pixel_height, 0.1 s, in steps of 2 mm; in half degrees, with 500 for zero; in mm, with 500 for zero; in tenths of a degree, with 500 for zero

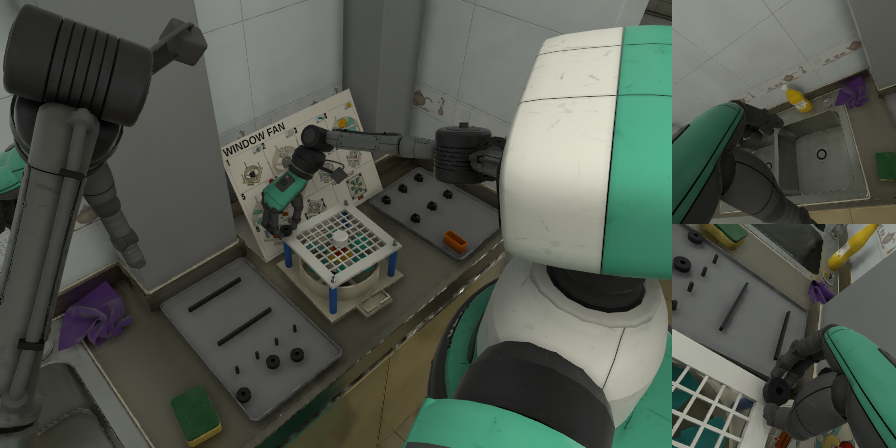R -112 808 842, -1 100 -1, -81 -2 -59, 23, tips 16 25 125, 24 64 126, 6 63 126, -10 40 66, -22 39 59. L -229 332 339, 0 100 0, 87 0 -49, 96, tips 15 12 123, 21 -106 124, 4 -106 125, -13 -107 122, -28 -104 102. Base. Camera 1719, 0 69 73, 100 -1 0

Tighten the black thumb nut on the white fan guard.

R285228455500521499483t500513497i499494499m500496498r500500497l501500497 L087232693 B500500500
